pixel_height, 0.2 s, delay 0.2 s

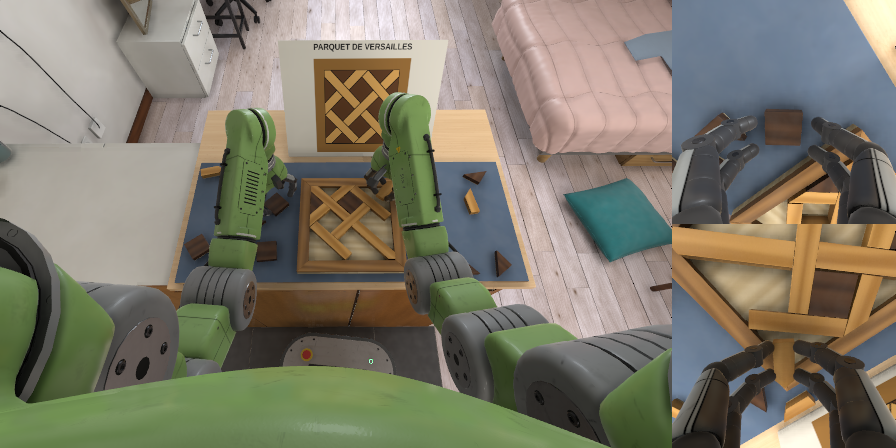R 129 684 426, 0 100 -1, -79 1 61, 19, tips 18 -17 146, 18 18 146, -18 18 146, -18 -17 146. L -161 701 410, 0 100 0, 69 0 72, 59, tips 18 38 147, 18 -38 146, -18 -37 147, -18 37 147. Base. Head 5 64. Camera 755, 0 90 43, 100 0 0

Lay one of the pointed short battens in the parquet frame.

R380188065501514501486t500509497i500487495m500488495r500513495 L274197054t500499500i500500500m500500500r500501500 B500500500
